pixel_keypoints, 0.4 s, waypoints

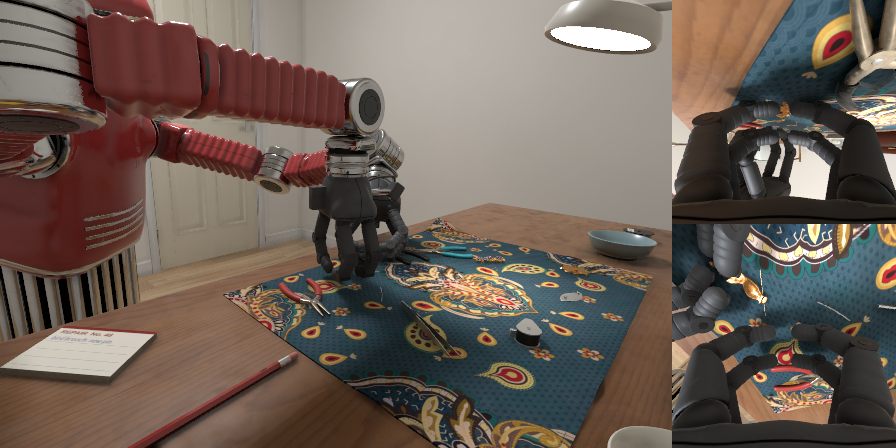R 12 76 543, -2 97 25, 40 24 -88, 15, tips 18 -15 131, 18 15 131, -18 15 131, -18 -15 131. L 55 58 611, -15 85 -51, 98 7 -17, 8, tips 18 13 129, 18 -12 129, -18 -13 131, -18 13 130. Camera 222, 2 -97 -25

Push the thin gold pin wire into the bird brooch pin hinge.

R509455501502567505513582497t500500500i500500500m500502500r500500500 L538465502545554499517551505t500508503i500489503m500496500r500503500
